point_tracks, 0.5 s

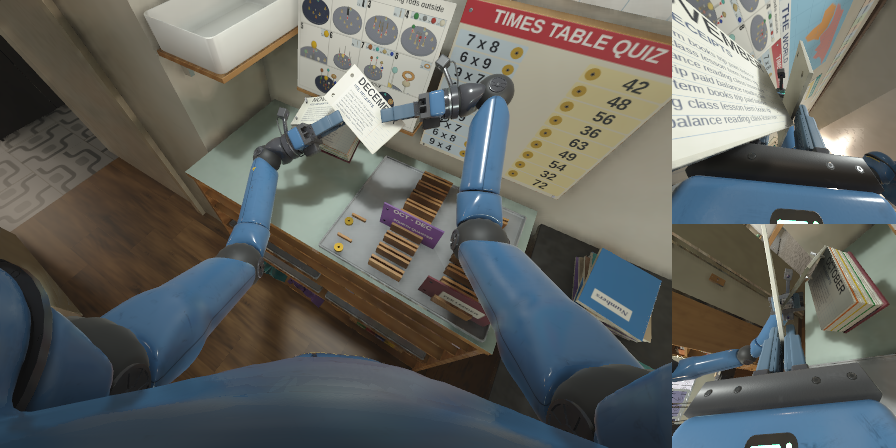R 118 -252 644, -95 9 28, 25 -26 93, 9. L 7 -258 679, 87 -37 -33, -26 23 -94, 33. Base. Camera 745, 0 -52 -85
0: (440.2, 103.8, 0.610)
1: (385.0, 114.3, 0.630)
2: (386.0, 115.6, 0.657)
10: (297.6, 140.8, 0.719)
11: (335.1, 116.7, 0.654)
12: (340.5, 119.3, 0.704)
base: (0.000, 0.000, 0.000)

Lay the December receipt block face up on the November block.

0: (424.1, 114.8, 0.621)
1: (370.9, 127.0, 0.642)
2: (371.8, 128.2, 0.662)
10: (289.2, 152.6, 0.708)
11: (327.4, 127.9, 0.653)
12: (331.9, 130.5, 0.694)
